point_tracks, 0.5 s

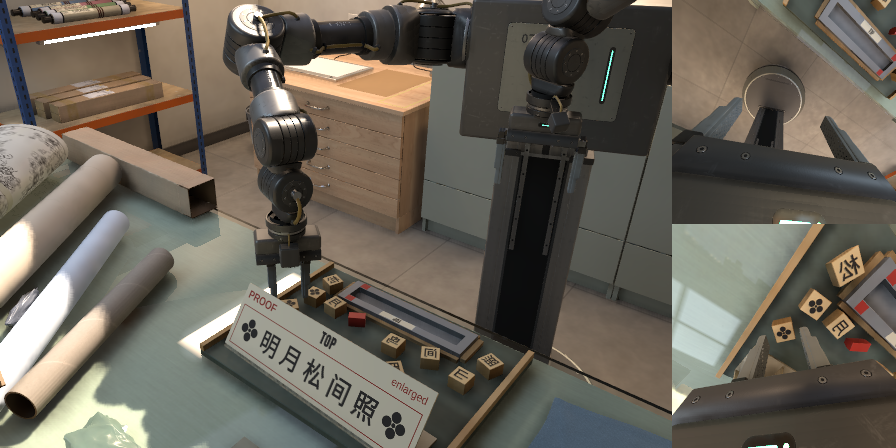R -84 120 1071, 0 88 47, 98 -8 15, 44. L 341 -75 1028, 0 88 48, -95 -16 29, 110. Camera 678, 0 -88 -48
0: (285.9, 231.4, 1.014)
1: (270.5, 291.8, 1.066)
2: (306.0, 288.3, 1.076)
10: (545.2, 111.6, 0.971)
11: (494.9, 174.2, 1.047)
12: (573.6, 184.4, 1.010)

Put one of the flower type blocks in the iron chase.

0: (285.5, 238.3, 1.020)
1: (270.2, 298.1, 1.072)
2: (305.5, 294.4, 1.082)
10: (545.3, 111.5, 0.971)
11: (494.9, 174.1, 1.047)
12: (573.6, 184.3, 1.010)
